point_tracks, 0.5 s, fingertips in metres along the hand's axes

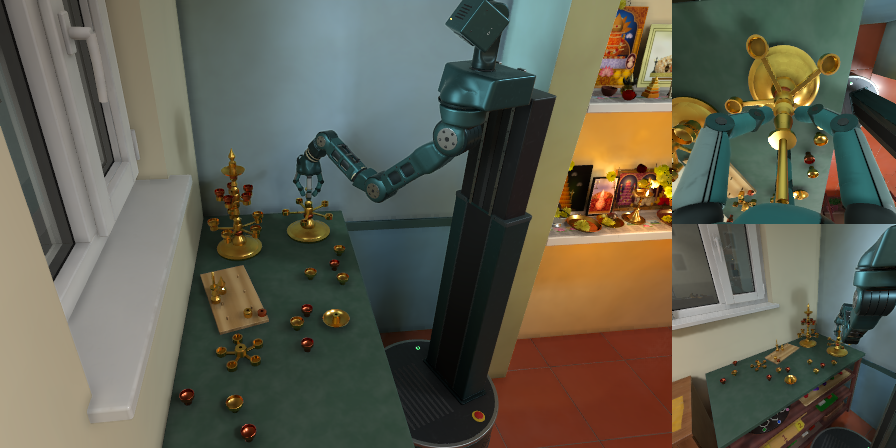R -103 -113 1830, -4 86 51, 90 25 -36, 30, tips 0 -23 152, 20 12 153, -20 12 153. Base. Camera 1019, 3 -86 -51
0: (308.0, 164.2, 1.768)
1: (302.0, 191.8, 1.839)
2: (313.7, 194.9, 1.821)
3 thumb: (0.000, -0.023, 0.152)
4 index: (0.020, 0.012, 0.153)
5 middle: (-0.020, 0.012, 0.153)
base: (0.000, 0.000, 0.000)

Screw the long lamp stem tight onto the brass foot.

0: (307.7, 164.5, 1.768)
1: (301.2, 193.8, 1.827)
2: (314.5, 193.3, 1.833)
4 index: (0.021, 0.012, 0.153)
base: (0.000, 0.000, 0.001)
